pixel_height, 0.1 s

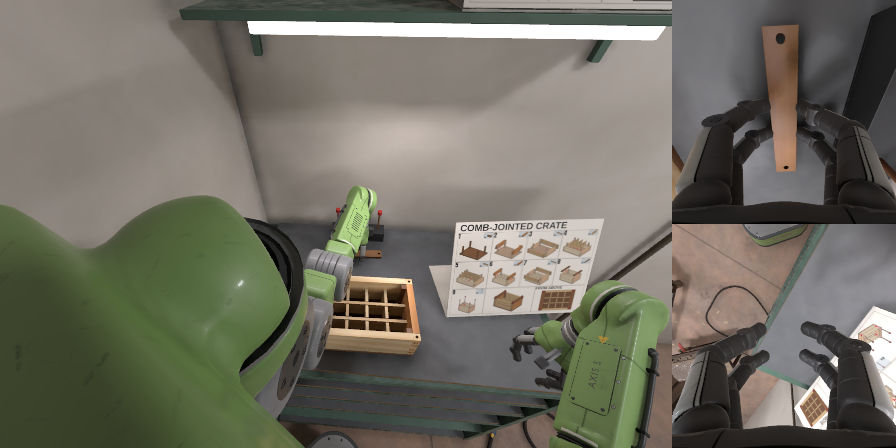R 438 643 191, 0 100 0, -45 0 89, 38, tips 18 -27 147, 18 27 147, -18 26 147, -18 -26 146. L 75 782 613, 0 100 0, 9 0 100, 24, tips 18 19 145, 18 -21 146, -18 -19 146, -18 21 146. Base. Head 50 46. Camera 808, 0 72 70, 100 0 0

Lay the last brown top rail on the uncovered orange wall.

R534364166500500500501t500501500i500500500m500500500r500500500 L357249048500504500485t500479491i500530486m500530485r500468485 B500500500 E499500
